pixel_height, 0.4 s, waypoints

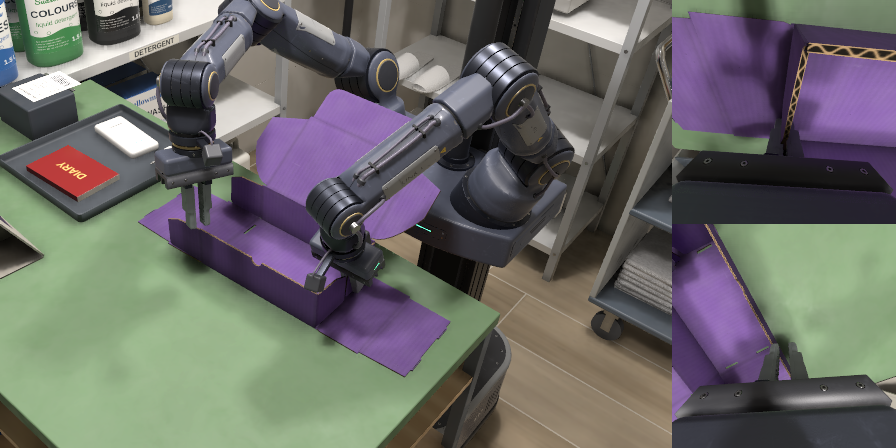R -160 765 940, 5 98 -19, -84 -6 -54, 13. L 101 861 912, 21 93 30, -82 0 58, 3. Base. Camera 881, 5 63 78, 100 -8 0

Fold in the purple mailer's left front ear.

R167225080503530495500 L353285012501499499499 B500500500
